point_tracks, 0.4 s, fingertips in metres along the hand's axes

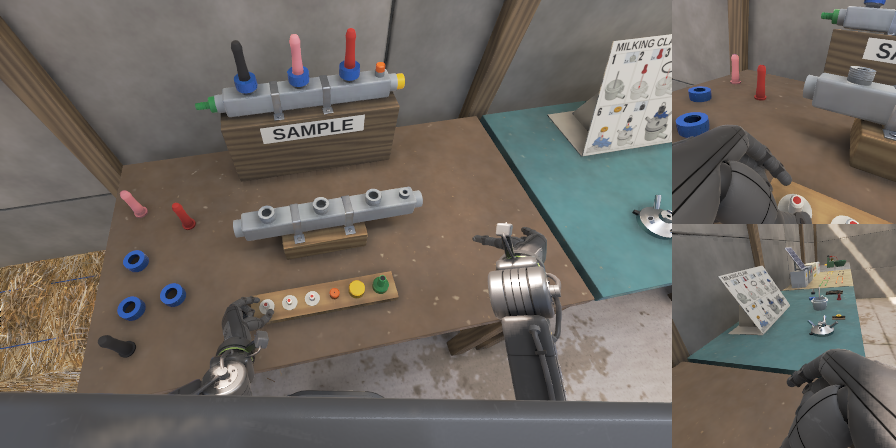R 316 20 607, -15 -26 95, 98 -16 11, 60, tips 13 -11 103, 13 88 104, 5 37 62, -9 33 55, -18 32 51. L -156 173 671, 45 -12 88, 79 52 -33, 17, tips 13 -18 105, 13 -58 106, 5 -37 63, -8 -34 56, -18 -33 50. Base. Head 1 58. Camera 710, 0 -53 -85
0: (552.2, 256.5, 0.492)
1: (482.2, 237.1, 0.603)
2: (521.4, 230.1, 0.611)
3 thumb: (0.013, -0.011, 0.103)
4 index: (0.013, 0.088, 0.104)
5 middle: (0.005, 0.037, 0.062)
6 ring: (-0.009, 0.033, 0.055)
7 little: (-0.018, 0.032, 0.051)
10: (215.8, 329.6, 0.565)
11: (266.7, 311.1, 0.665)
12: (254.3, 300.5, 0.677)
13 thumb: (0.013, -0.018, 0.105)
14 index: (0.013, -0.058, 0.106)
15 middle: (0.005, -0.037, 0.063)
16 ring: (-0.008, -0.034, 0.056)
17 little: (-0.018, -0.033, 0.050)
base: (0.000, 0.000, 0.000)
head: (0.014, 1.010)

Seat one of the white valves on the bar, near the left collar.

0: (552.1, 256.5, 0.492)
1: (482.2, 237.1, 0.602)
2: (521.2, 230.1, 0.611)
3 thumb: (0.013, -0.010, 0.103)
4 index: (0.013, 0.089, 0.104)
5 middle: (0.005, 0.036, 0.062)
6 ring: (-0.009, 0.034, 0.055)
10: (220.6, 329.1, 0.580)
11: (267.7, 309.5, 0.682)
12: (259.4, 302.4, 0.690)
13 thumb: (0.013, -0.026, 0.105)
14 index: (0.014, -0.048, 0.106)
15 middle: (0.005, -0.036, 0.062)
17 little: (-0.018, -0.033, 0.051)
